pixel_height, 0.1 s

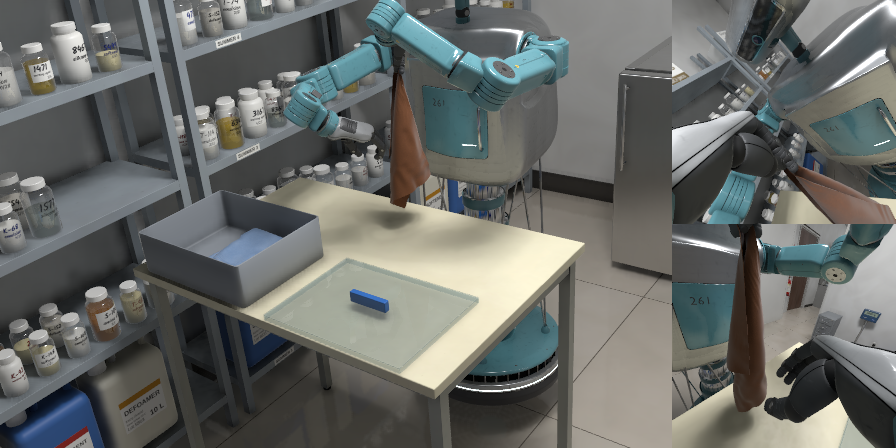R -3 710 1835, 20 85 49, 95 -5 -31, 33, tips 15 23 124, 21 71 125, 4 71 125. L 96 529 1905, 2 97 26, -9 26 -96, 0, tips 7 -53 121, 20 -38 121, 6 -58 131. Base. Camera 953, -5 44 90, 99 12 0

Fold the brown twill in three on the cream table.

R370151242503497500497t500502500i500498500m500498500 L399068424t511480490i499509495m499521489 B500500500
